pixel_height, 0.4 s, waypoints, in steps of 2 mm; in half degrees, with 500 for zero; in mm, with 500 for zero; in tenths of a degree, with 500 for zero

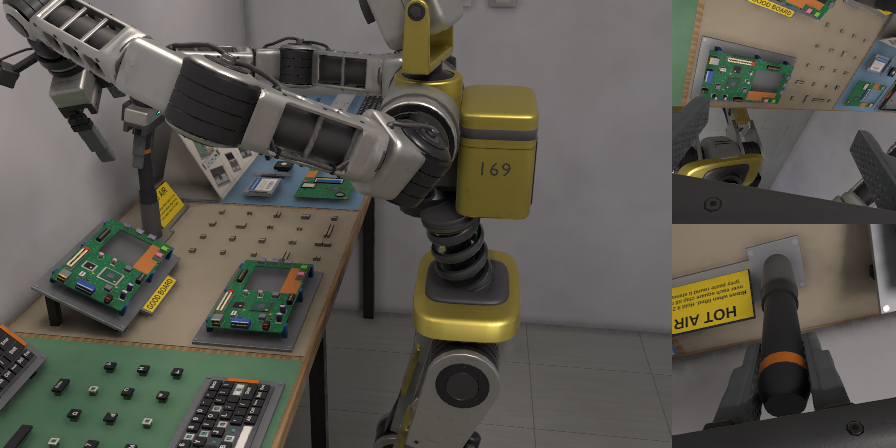R -404 540 1533, -21 98 4, -17 0 -99, 29. L -324 326 1091, 19 83 52, -2 -53 85, 110. Base. Camera 1569, -1 41 91, 100 2 0

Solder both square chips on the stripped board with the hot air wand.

R139139534500500500471 L110120621 B500500500
